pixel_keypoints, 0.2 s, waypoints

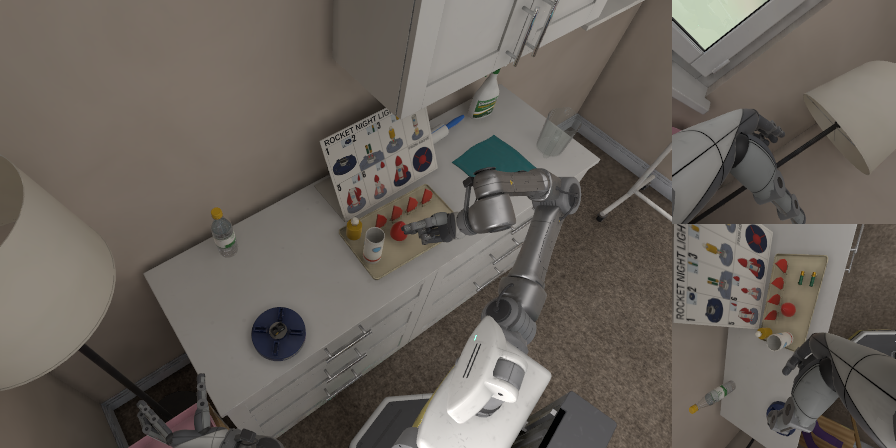R 186 14 1216, -97 15 21, 24 19 95, 38, tips 12 12 134, 16 86 136, 7 47 81, -11 43 72. L -337 348 978, -49 -76 43, 87 -38 31, 104, tips 9 10 133, 25 -112 135, 7 -113 135, -11 -113 131. Base. Camera 1333, 2 -56 -83

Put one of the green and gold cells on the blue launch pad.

R622500498574504526579515508t502510500i500491500m500500500r500500500 L358833500366728500308772500 B500500500
